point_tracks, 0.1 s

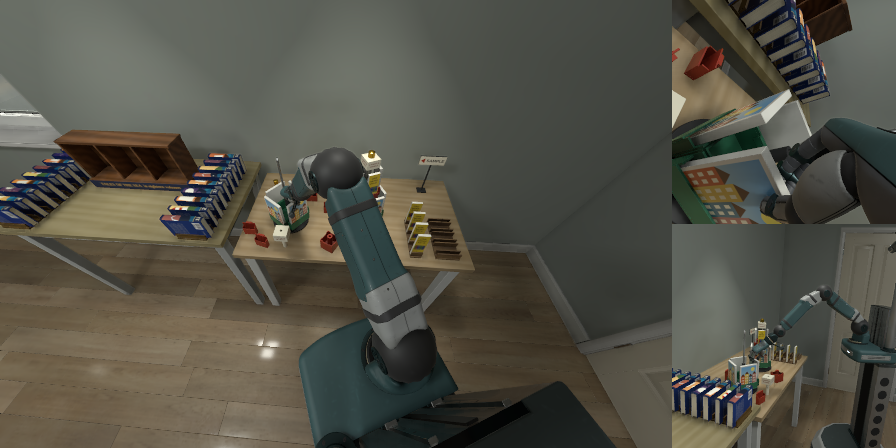R -177 -98 984, 19 30 94, -80 -50 32, 7, tips 16 34 125, 22 56 125, 5 55 125. Base. Head -19 50. Camera 873, 0 -64 -77
0: (283.5, 188.7, 0.871)
1: (297.0, 202.2, 0.979)
2: (292.4, 199.3, 0.988)
3: (0.016, 0.034, 0.125)
4: (0.022, 0.056, 0.125)
5: (0.005, 0.055, 0.125)
base: (0.000, 0.000, 0.000)
head: (-0.327, 0.878)

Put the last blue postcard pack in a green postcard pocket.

0: (283.6, 189.3, 0.872)
1: (296.4, 202.3, 0.981)
2: (293.0, 200.2, 0.988)
3: (0.017, 0.049, 0.119)
4: (0.021, 0.047, 0.122)
5: (0.005, 0.048, 0.122)
head: (-0.328, 0.878)
